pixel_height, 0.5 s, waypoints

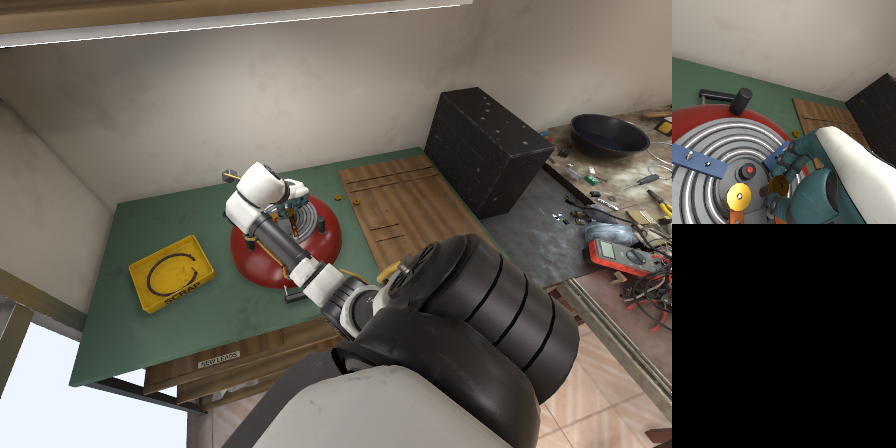R -130 589 524, -1 100 0, 37 1 93, 17, tips 16 30 124, 24 61 125, 6 63 125, -10 43 56, -22 42 51. Base. Head -51 51. Camera 732, 0 78 63, 100 0 0

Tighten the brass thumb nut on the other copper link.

R289210143500572498485t500508498i499496499m500495498r500500500l501499500 B500500500
